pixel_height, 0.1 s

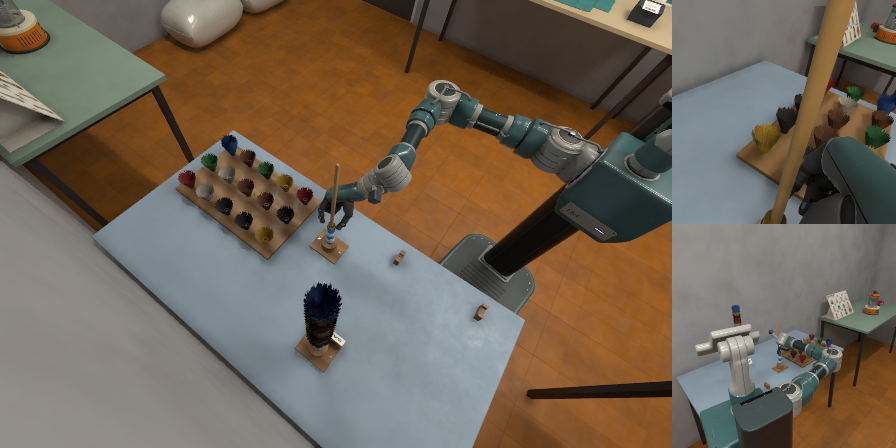R 35 760 438, -22 89 -40, -93 -6 37, 20, tips 15 23 125, 15 71 126, 6 43 74, -10 40 66, -21 39 60. Base. Camera 898, 6 87 49, 100 -6 0

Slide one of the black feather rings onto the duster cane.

R331220140500500500499t501500500i500500500m500500501r500500500l500500500
